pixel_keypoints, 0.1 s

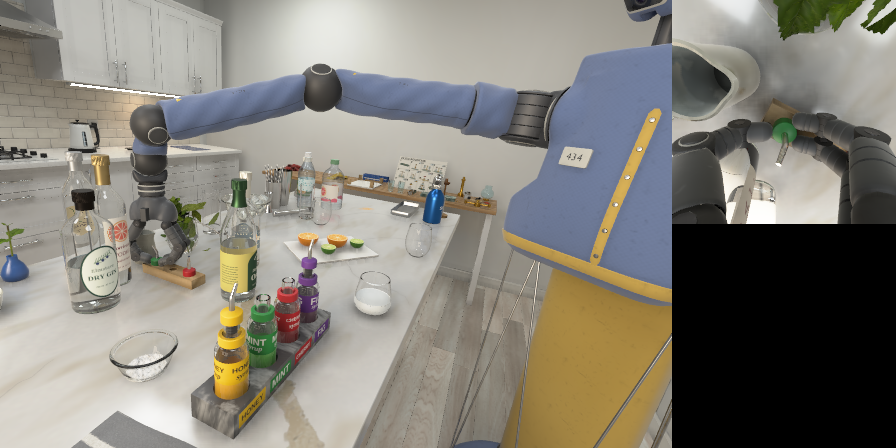R -465 101 881, -5 97 24, 100 4 4, 22, tips 0 -25 158, 15 19 160, -15 20 160. Base. Camera 423, 9 -95 -29

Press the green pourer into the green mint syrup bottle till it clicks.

R318490500317557500327556500t500522488i500484491m500482490 B500500500
